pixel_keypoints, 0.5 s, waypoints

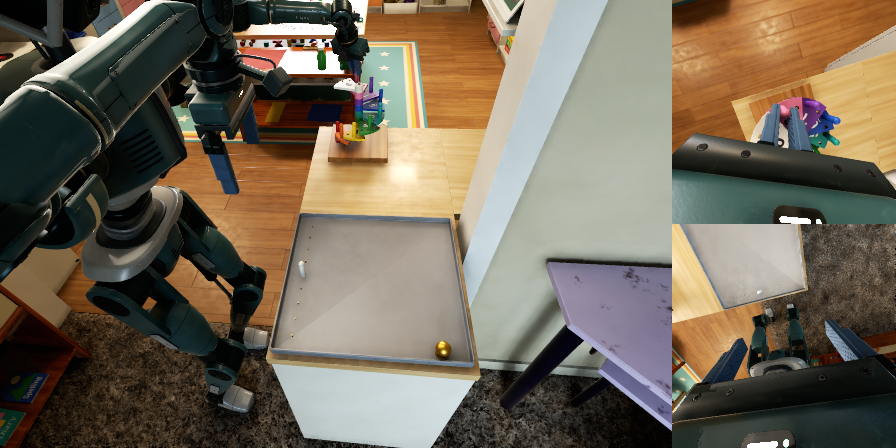R -142 -98 549, 4 68 74, -10 74 -67, 110. L 67 -515 1218, 25 40 88, 82 40 -41, 12. Base. Camera 801, -4 -68 -74

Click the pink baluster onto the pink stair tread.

R384289499416366500393445500 L511228504521274506517271502 B500500500
